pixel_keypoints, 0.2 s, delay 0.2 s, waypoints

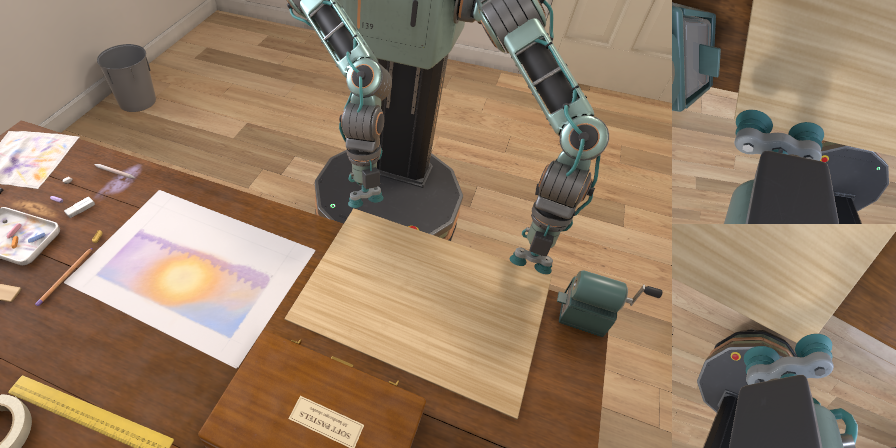R 65 -51 1104, 7 80 60, -94 25 -22, 40. L 380 79 984, -8 79 61, -91 -31 29, 40. Camera 837, -1 -67 -75

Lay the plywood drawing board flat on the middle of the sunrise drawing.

R527392499541459499516469499 L709495511685563505695569517
